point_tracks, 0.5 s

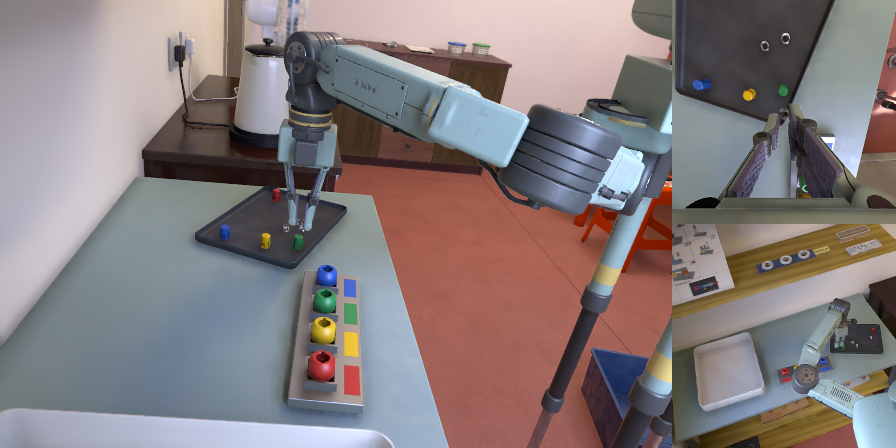R -56 -15 832, -11 89 44, 99 11 4, 11. Camera 440, 11 -89 -44
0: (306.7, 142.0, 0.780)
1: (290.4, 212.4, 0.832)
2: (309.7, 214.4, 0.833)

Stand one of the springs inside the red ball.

0: (316.4, 175.6, 0.660)
1: (297.8, 255.5, 0.712)
2: (318.4, 257.7, 0.713)
